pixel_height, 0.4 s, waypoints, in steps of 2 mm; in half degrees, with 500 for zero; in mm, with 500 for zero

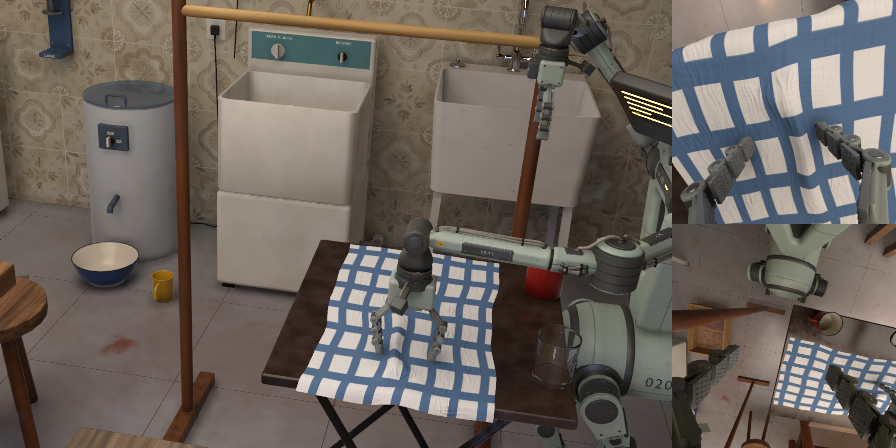R 483 566 1767, 0 100 0, -17 0 -99, 116. L 180 878 1335, 0 100 0, -99 0 17, 98. Camera 1664, 2 42 91, 100 -6 0

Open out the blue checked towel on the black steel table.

R539130549500500500500 L404354391500500499499
